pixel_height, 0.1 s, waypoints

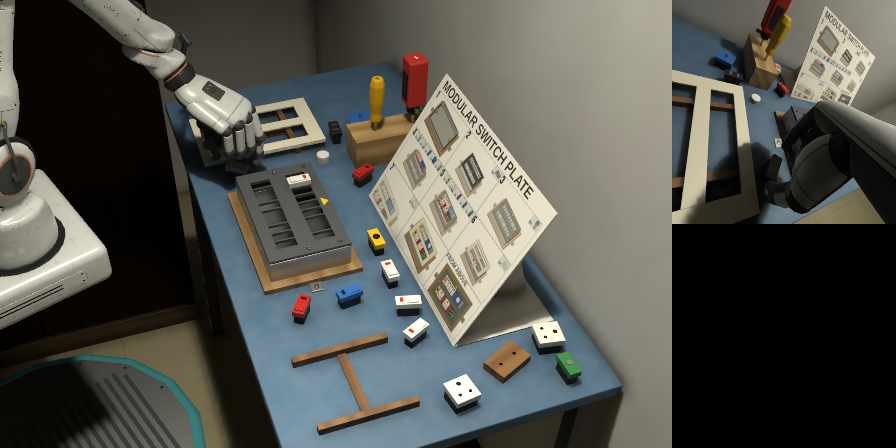R -214 1095 1418, 4 100 -1, 95 -4 -31, 39, tips 21 25 176, 22 108 178, 9 62 106, -14 57 94, -31 56 84. Base. Camera 1155, 0 67 74, 100 1 0

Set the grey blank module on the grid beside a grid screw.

R234155056500501500496t500504500i500495500m500500500r500500500l500500500
